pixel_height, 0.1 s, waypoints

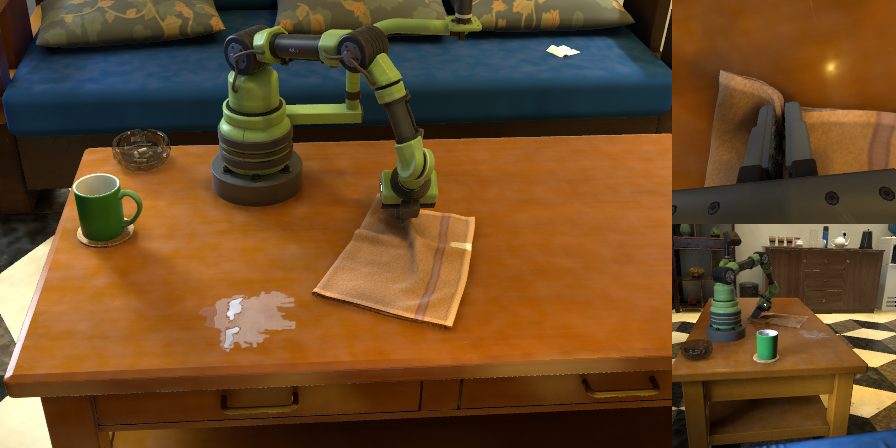R 133 836 1353, -3 82 57, 100 0 5, 7. Camera 866, 1 54 84, 100 -1 0

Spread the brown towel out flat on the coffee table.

R364205028500463500499
